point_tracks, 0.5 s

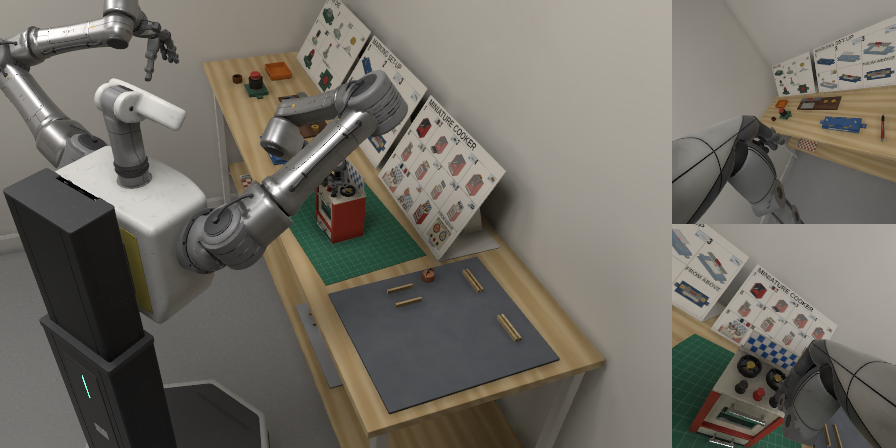R -6 -92 1676, 15 74 66, 96 -26 8, 0, tips 22 48 87, 18 53 135, 6 47 80, -11 44 71. L -471 -424 1725, -3 78 63, -30 59 -75, 104, tips 9 10 133, 25 -112 135, 6 -113 135, -11 -113 131. Base. Camera 1148, 3 -78 -63
0: (325.8, 150.9, 1.596)
1: (329.2, 188.9, 1.675)
2: (336.5, 186.9, 1.676)
3: (0.022, 0.048, 0.087)
4: (0.018, 0.053, 0.135)
5: (0.006, 0.047, 0.080)
6: (-0.011, 0.044, 0.071)
10: (154.5, 23.4, 1.649)
11: (149.4, 76.1, 1.679)
12: (172.5, 57.3, 1.771)
13: (0.009, 0.010, 0.133)
14: (0.025, -0.112, 0.135)
15: (0.006, -0.113, 0.135)
16: (-0.011, -0.113, 0.131)
base: (0.000, 0.000, 0.000)

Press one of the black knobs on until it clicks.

0: (326.4, 151.0, 1.598)
1: (329.4, 189.3, 1.675)
2: (336.7, 187.4, 1.677)
3: (0.023, 0.048, 0.087)
4: (0.019, 0.052, 0.135)
5: (0.006, 0.047, 0.081)
6: (-0.011, 0.043, 0.072)
10: (155.8, 23.5, 1.652)
11: (150.5, 76.2, 1.681)
12: (173.5, 57.5, 1.773)
